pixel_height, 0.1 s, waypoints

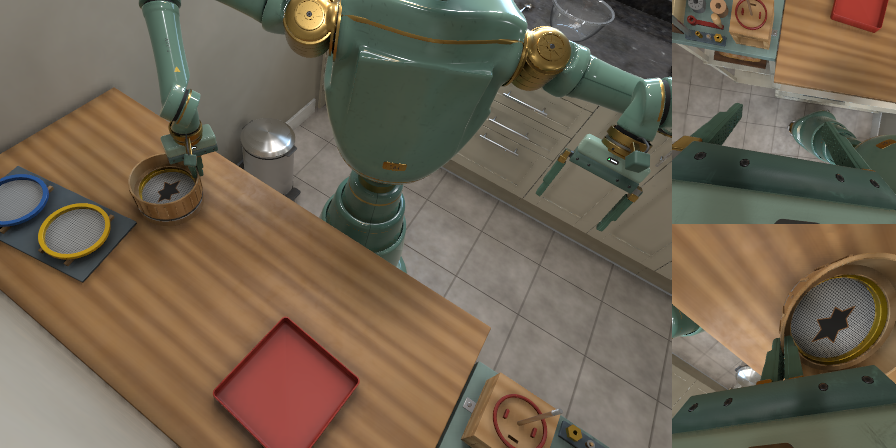R -251 813 666, 0 100 0, -88 0 -48, 4. L 509 569 449, -23 92 -33, -79 1 61, 110. Base. Camera 891, 10 83 55, 99 -12 0

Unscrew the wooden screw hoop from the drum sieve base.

R195172075500499500496 L571205322500500500500 B500500500
